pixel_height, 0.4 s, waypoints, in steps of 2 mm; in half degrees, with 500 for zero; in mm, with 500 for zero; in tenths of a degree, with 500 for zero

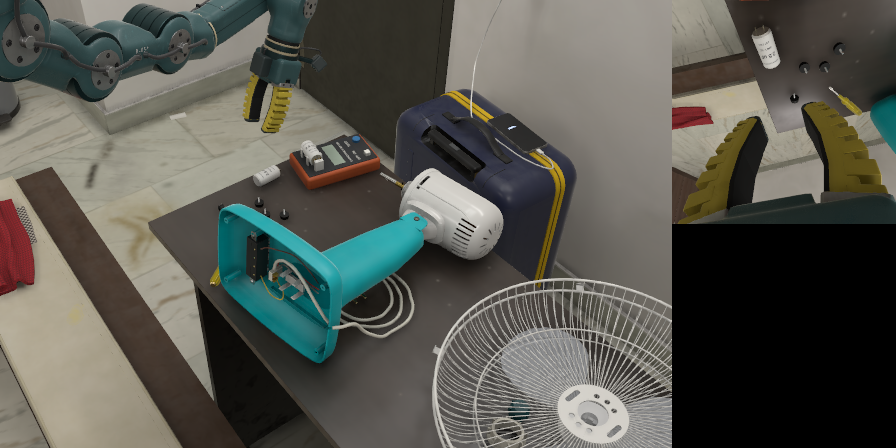R -139 873 1221, -29 90 -33, 66 -6 -75, 37. Base. Camera 1764, 0 68 74, 100 0 0

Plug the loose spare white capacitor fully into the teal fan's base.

R262164397500500500499 B500500500
